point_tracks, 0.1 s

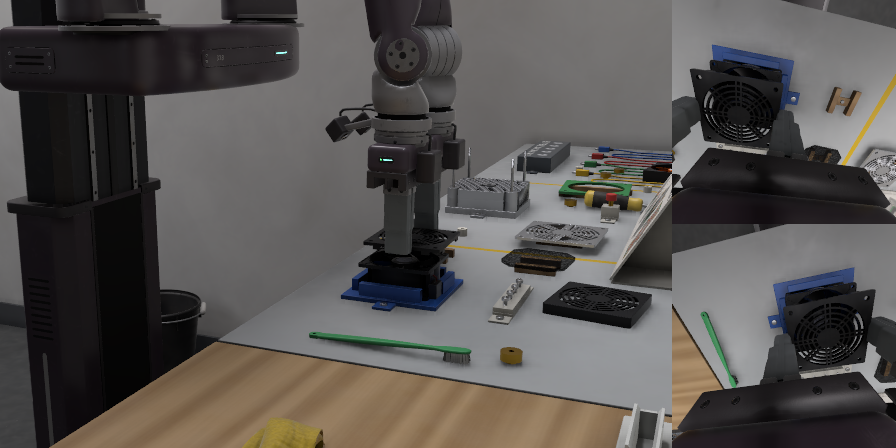R 75 23 1048, -1 97 22, 40 -20 89, 0. L 119 0 1151, 1 97 24, 40 -22 89, 0. Base. Camera 1163, 0 -97 -23
0: (399.9, 142.8, 1.021)
1: (394.4, 243.9, 1.039)
2: (400.0, 240.3, 1.057)
10: (427.1, 132.7, 1.122)
11: (427.7, 221.4, 1.160)
12: (423.0, 224.8, 1.142)
base: (0.000, 0.000, 0.000)

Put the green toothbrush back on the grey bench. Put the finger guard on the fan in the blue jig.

0: (401.8, 142.1, 1.022)
1: (396.5, 243.0, 1.041)
2: (402.1, 239.1, 1.059)
10: (426.6, 132.2, 1.119)
11: (427.8, 221.6, 1.155)
12: (423.0, 224.8, 1.137)
